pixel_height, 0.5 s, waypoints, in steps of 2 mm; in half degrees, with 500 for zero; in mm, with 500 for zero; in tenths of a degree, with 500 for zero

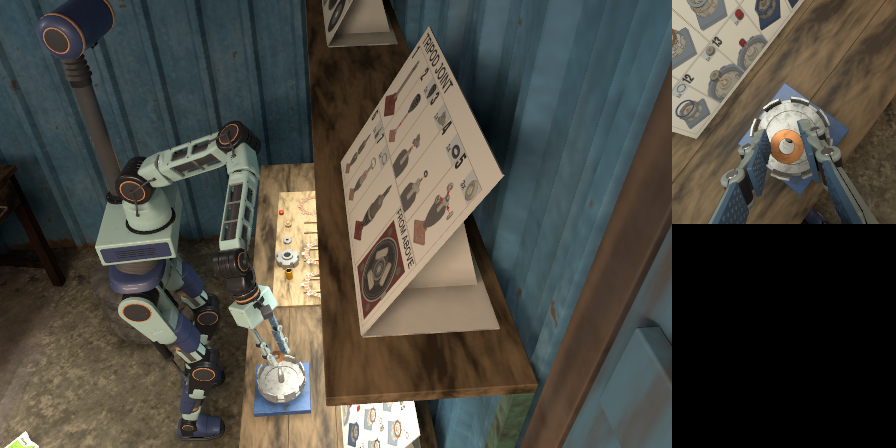R -176 1163 857, 31 92 -22, -58 0 -82, 34. Base. Camera 2135, -1 65 76, 100 2 0

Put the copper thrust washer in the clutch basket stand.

R277355480499500500490 B500500500
